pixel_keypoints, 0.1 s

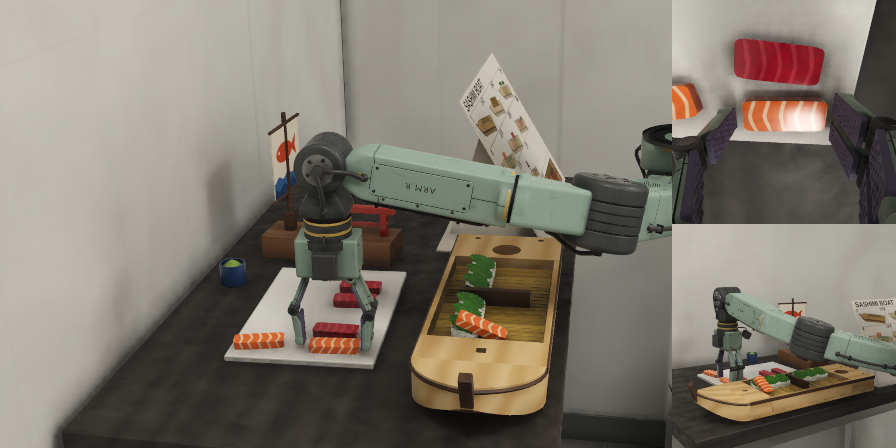R -3 151 1398, 5 94 34, 99 1 -16, 80. Base. Camera 652, -5 -94 -34

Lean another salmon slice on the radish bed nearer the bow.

R492545501466664500527667502
